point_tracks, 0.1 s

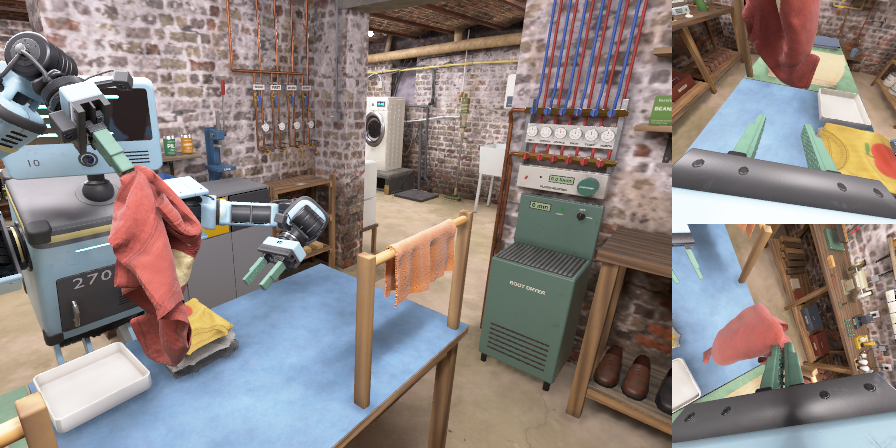R -328 -87 600, 62 79 -2, 48 -40 -78, 4. L -184 133 901, -52 66 -54, -77 -9 63, 50. Base. Camera 1478, 1 -95 -32
0: (76.1, 106.4, 0.603)
1: (122.4, 170.8, 0.609)
2: (123.2, 162.8, 0.590)
10: (286.3, 244.5, 0.965)
11: (246.4, 277.5, 0.923)
12: (265.8, 283.2, 0.878)
base: (0.000, 0.000, 0.000)

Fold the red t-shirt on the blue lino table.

0: (76.0, 106.3, 0.603)
1: (122.5, 170.0, 0.608)
2: (123.1, 163.3, 0.592)
base: (0.000, 0.001, 0.000)
